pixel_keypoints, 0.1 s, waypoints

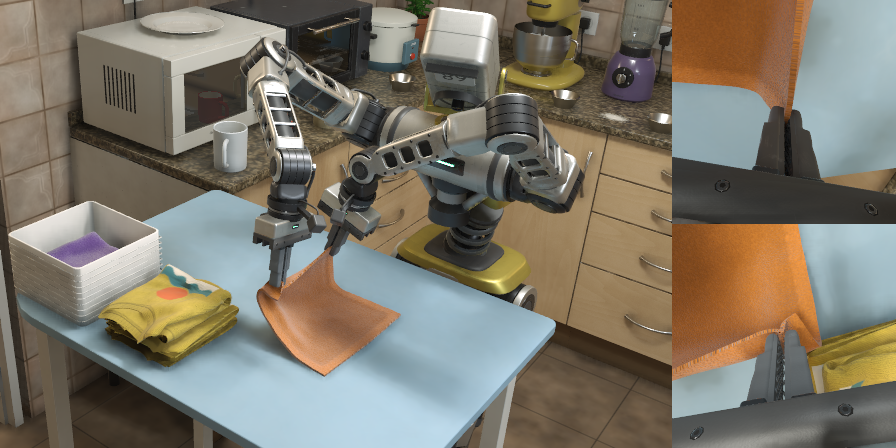R -104 98 1539, -13 94 31, -57 18 -80, 4. L -6 46 1687, -33 73 60, -74 -59 32, 3. Base. Camera 906, 6 -89 -46

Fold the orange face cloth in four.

R466495489460587488454591490 L533466487509531487515540488 B500500500
